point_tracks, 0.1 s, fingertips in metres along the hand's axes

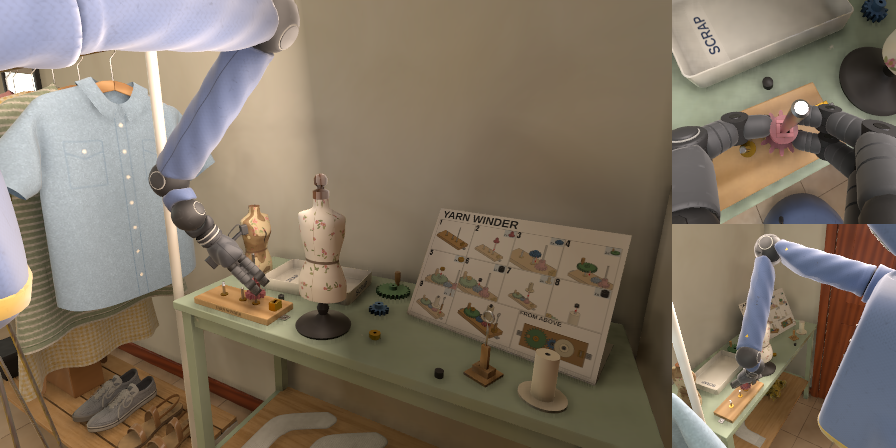R -210 165 1008, 53 71 46, 53 14 -84, 17, tips 0 -22 159, 15 15 159, -15 20 160. Base. Camera 469, -1 -97 -24
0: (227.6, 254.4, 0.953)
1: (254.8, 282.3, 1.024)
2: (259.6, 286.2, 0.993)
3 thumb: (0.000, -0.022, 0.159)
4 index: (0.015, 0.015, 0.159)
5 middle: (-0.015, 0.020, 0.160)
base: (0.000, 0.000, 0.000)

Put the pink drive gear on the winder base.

0: (227.9, 260.4, 0.956)
1: (255.9, 288.6, 1.021)
2: (258.8, 291.0, 1.002)
3 thumb: (0.000, -0.013, 0.155)
4 index: (0.015, 0.011, 0.157)
5 middle: (-0.015, 0.008, 0.154)
